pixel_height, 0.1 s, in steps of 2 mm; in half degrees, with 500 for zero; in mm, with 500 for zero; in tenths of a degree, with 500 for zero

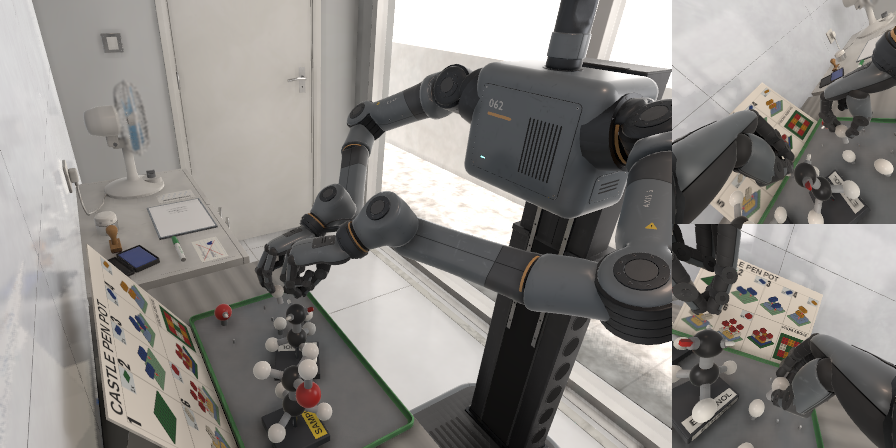R -111 564 770, -15 91 -38, -91 -27 -30, 18, tips 17 31 123, 25 65 124, 6 65 124, -14 43 56. L -56 485 658, -25 97 1, 97 25 -6, 0, tips 17 -40 123, 24 -52 124, 6 -50 124, -13 -42 61. Base. Camera 1481, 1 47 88, 100 -2 0

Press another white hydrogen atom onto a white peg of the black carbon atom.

R279285459499501499485t502521492i499490497m500489495r500500500 L300286499500501500500t501505502i500495501m500493502r500501501 B500500500
